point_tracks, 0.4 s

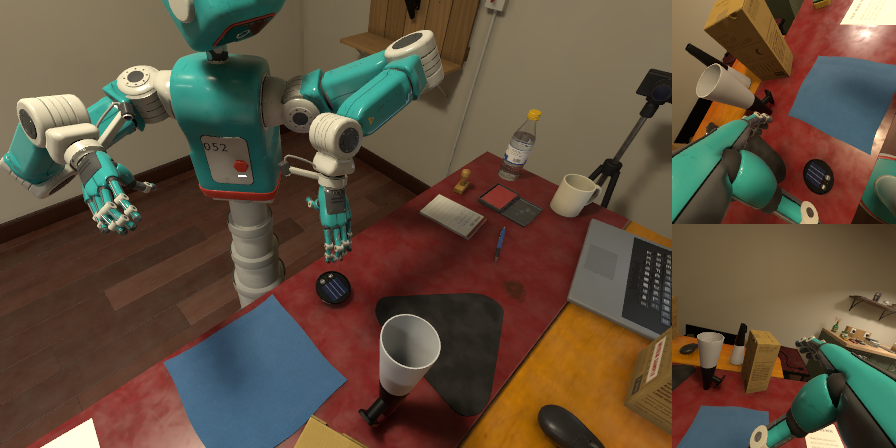R -231 -22 462, 66 58 47, 26 42 -87, 63, tips 10 -24 69, 14 87 70, 2 88 71, -8 88 68, -21 83 54. L -31 12 612, -34 48 81, -33 -86 38, 63, tips 10 25 69, 14 -87 70, 3 -88 71, -8 -88 68, -20 -82 55. Camera 666, 4 -73 -69
0: (52.0, 139.5, 0.405)
1: (155.8, 194.0, 0.498)
2: (144.1, 219.0, 0.425)
3: (0.010, -0.024, 0.069)
4: (0.014, 0.087, 0.070)
5: (0.002, 0.088, 0.071)
6: (-0.008, 0.088, 0.068)
7: (-0.021, 0.083, 0.054)
10: (342.0, 189.9, 0.515)
11: (308.9, 208.7, 0.627)
12: (324.5, 252.6, 0.596)
13: (0.010, 0.025, 0.069)
14: (0.014, -0.087, 0.070)
15: (0.003, -0.088, 0.071)
16: (-0.008, -0.088, 0.068)
17: (-0.020, -0.082, 0.055)

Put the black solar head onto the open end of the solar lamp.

0: (55.7, 155.4, 0.387)
1: (155.5, 213.2, 0.485)
2: (153.8, 235.9, 0.413)
3: (0.010, -0.025, 0.069)
5: (0.003, 0.088, 0.071)
10: (343.3, 230.3, 0.589)
11: (322.6, 244.0, 0.707)
12: (328.8, 284.6, 0.664)
14: (0.014, -0.088, 0.070)
15: (0.003, -0.087, 0.071)
17: (-0.021, -0.083, 0.055)
